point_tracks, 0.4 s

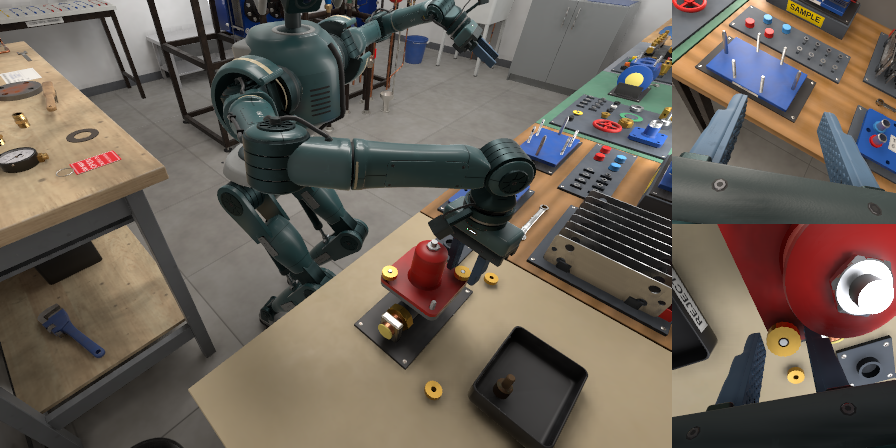R 222 79 596, 0 74 67, -61 -53 59, 34. L 455 -482 1000, 75 65 11, -42 61 -67, 60. Base. Camera 1354, 1 -74 -67
0: (482.9, 216.7, 0.515)
1: (475.8, 278.3, 0.580)
2: (450.2, 259.4, 0.611)
10: (461.6, 28.6, 0.986)
11: (489.3, 61.8, 0.973)
12: (492.5, 54.0, 1.027)
base: (0.000, 0.000, 0.000)

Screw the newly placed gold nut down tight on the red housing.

0: (482.4, 216.9, 0.515)
1: (477.5, 268.1, 0.597)
2: (447.4, 269.9, 0.594)
10: (461.6, 28.6, 0.986)
11: (489.3, 61.9, 0.973)
12: (492.5, 54.0, 1.027)
